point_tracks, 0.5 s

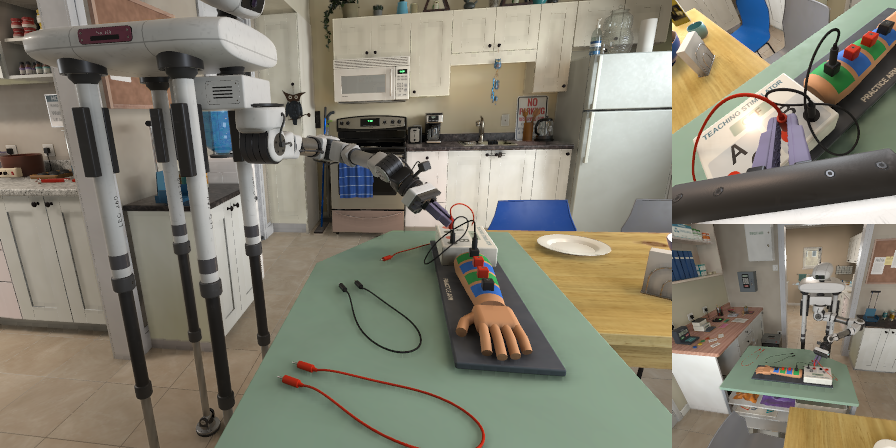R 295 -9 1023, 64 67 -37, -66 23 -72, 10. Base. Camera 392, -3 -96 -27
0: (414.2, 190.4, 1.067)
1: (449.1, 218.4, 1.033)
2: (444.0, 220.9, 1.012)
base: (0.000, 0.000, 0.000)

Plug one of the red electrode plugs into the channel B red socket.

0: (414.1, 192.9, 1.069)
1: (448.1, 221.5, 1.032)
2: (444.7, 223.2, 1.018)
